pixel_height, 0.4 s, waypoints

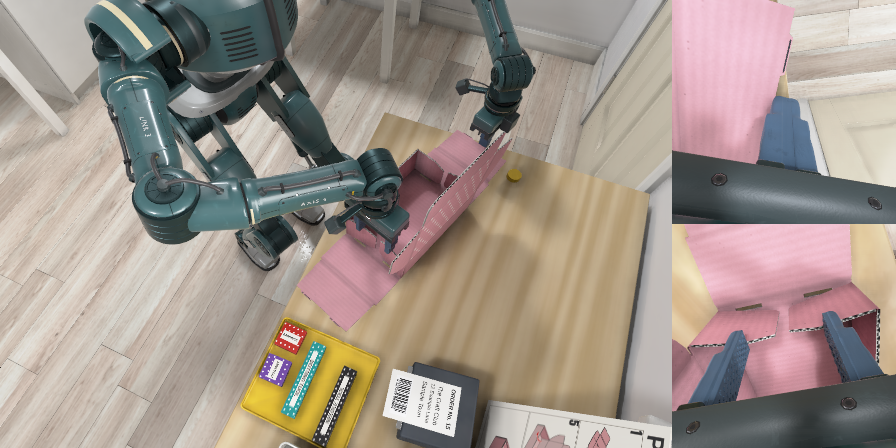R 45 783 387, 2 100 -1, -72 2 69, 62. L 312 853 661, 1 100 2, 70 -2 72, 0. Base. Camera 865, -3 88 47, 100 4 0

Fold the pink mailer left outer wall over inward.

R374238074500500501501 L485134044500500501500 B500500500
